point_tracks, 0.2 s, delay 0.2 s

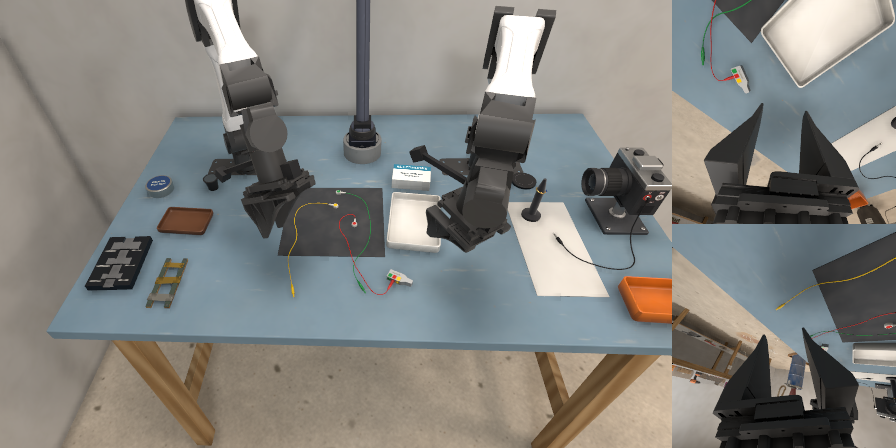R -121 6 787, 27 92 29, 43 -39 82, 46. L 195 3 776, -7 65 75, 85 -35 39, 52. Camera 1487, -4 -71 -71
0: (249.2, 164.8, 0.752)
1: (260.4, 233.3, 0.760)
2: (280.0, 219.4, 0.814)
10: (459.7, 176.9, 0.686)
11: (455.1, 218.0, 0.790)
12: (425.7, 231.8, 0.762)

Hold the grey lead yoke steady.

0: (265.2, 169.1, 0.766)
1: (295.0, 229.7, 0.763)
2: (298.8, 222.2, 0.816)
10: (444.5, 197.1, 0.686)
11: (434.0, 233.0, 0.794)
12: (413.3, 250.1, 0.761)
